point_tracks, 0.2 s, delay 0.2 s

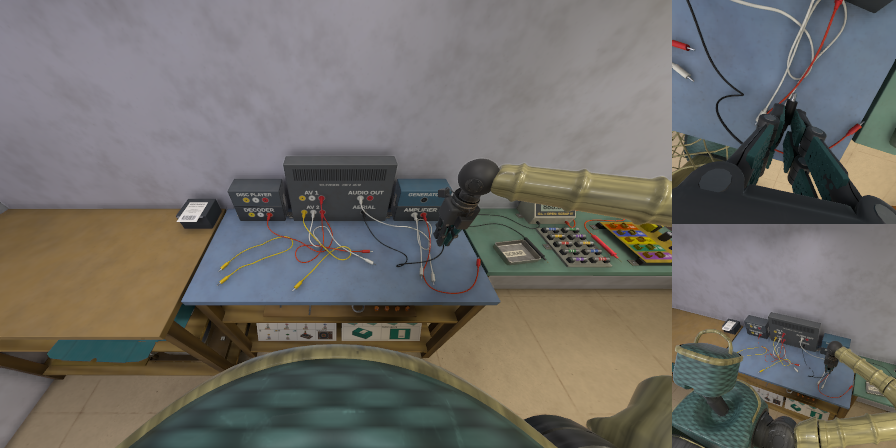R 338 41 710, -1 66 75, 100 -1 3, 11. Base. Head 0 46. Camera 682, 0 -70 -72
0: (457.8, 209.1, 0.620)
1: (436.9, 236.0, 0.710)
2: (446.4, 235.8, 0.710)
base: (0.000, 0.000, 0.000)
head: (-0.003, 0.801)

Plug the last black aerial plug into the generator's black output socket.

0: (449.4, 184.2, 0.691)
1: (433.4, 211.5, 0.781)
2: (439.2, 211.4, 0.781)
base: (0.000, 0.000, -0.001)
